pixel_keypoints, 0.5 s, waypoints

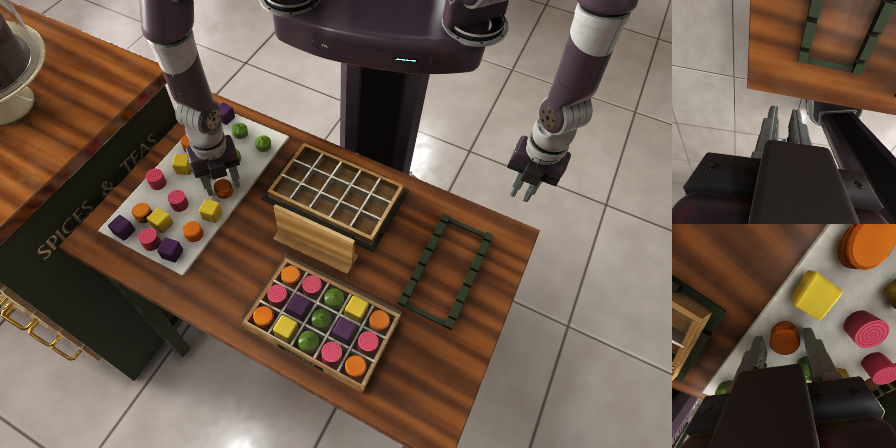R -253 -89 1108, 0 52 85, -93 32 -19, 50. L 379 -67 1012, 0 53 85, -88 -41 25, 16. Base. Camera 939, 0 -52 -85

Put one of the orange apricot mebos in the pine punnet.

R375387500399433499373445500 L704392500675444500692454500 B500500500
